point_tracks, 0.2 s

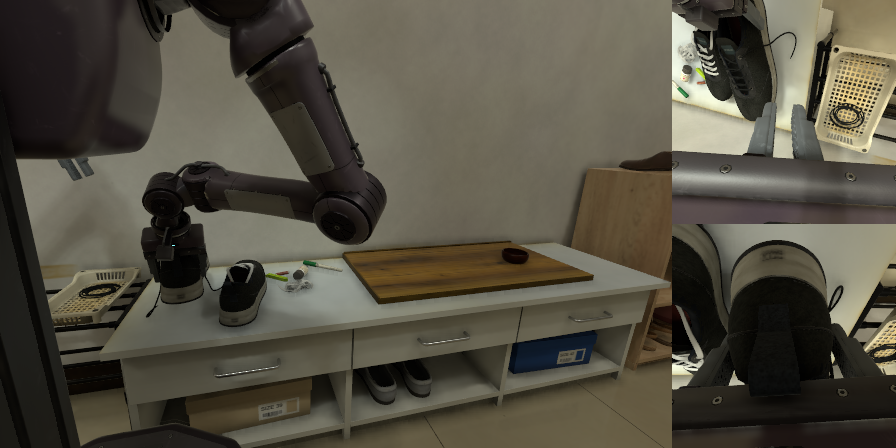R -345 109 710, -17 78 61, -93 8 -36, 81. L -530 -107 663, 30 88 35, -92 37 -12, 14. Base. Camera 808, 2 -97 -25
0: (172.1, 230.9, 0.637)
1: (204.3, 268.8, 0.729)
2: (154.0, 275.1, 0.692)
10: (43.8, 113.1, 0.620)
11: (71.6, 174.1, 0.661)
12: (88.3, 168.4, 0.665)
base: (0.000, 0.000, 0.000)

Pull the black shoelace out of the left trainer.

0: (169.2, 213.7, 0.633)
1: (197.6, 252.3, 0.728)
2: (151.8, 259.7, 0.686)
10: (49.5, 111.2, 0.627)
11: (77.8, 171.4, 0.670)
12: (93.3, 166.2, 0.673)
